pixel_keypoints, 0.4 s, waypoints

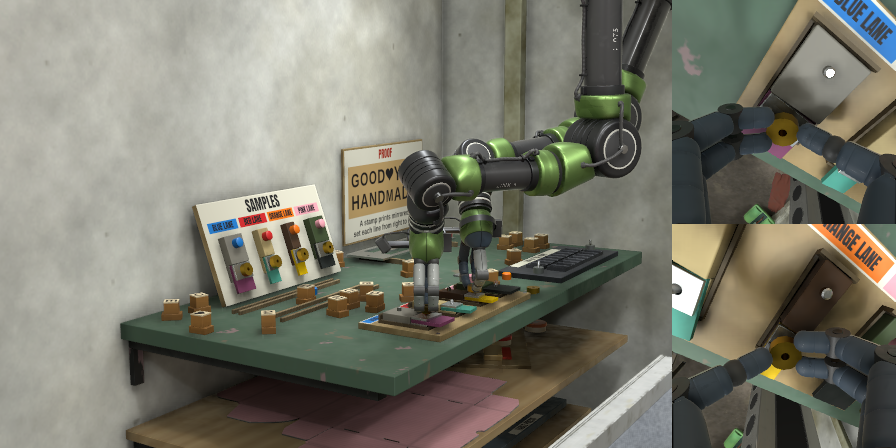R 254 122 1761, 1 98 22, -7 -22 97, 17, tips 0 -18 128, 12 16 130, -12 16 130. L 152 147 1615, 0 100 9, 9 -9 99, 18, tips 0 19 128, 12 -16 130, -12 -16 130. Base. Camera 435, -1 -99 -16

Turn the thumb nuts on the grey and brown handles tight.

R635503502632600505640596493t500503499i500497499m500497499 L587521499582623500594629499t500502500i500498500m500498500 B500500500
